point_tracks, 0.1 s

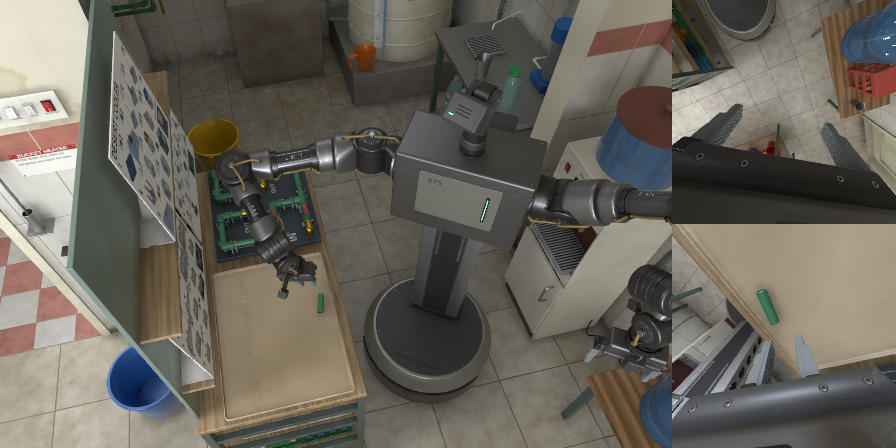R -90 185 1661, 28 44 85, -96 5 29, 29. L 622 315 1167, 3 59 81, 92 29 -25, 110. Camera 1549, -3 -59 -81
0: (293.1, 267.8, 1.559)
1: (313.8, 281.6, 1.654)
2: (299.3, 281.9, 1.668)
10: (639.3, 343.3, 1.070)
11: (647.3, 375.7, 1.151)
12: (585.2, 354.8, 1.184)

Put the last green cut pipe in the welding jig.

0: (299.8, 279.6, 1.561)
1: (320.4, 290.6, 1.658)
2: (305.8, 292.1, 1.671)
10: (639.2, 343.3, 1.070)
11: (647.1, 375.6, 1.151)
12: (585.1, 354.7, 1.184)
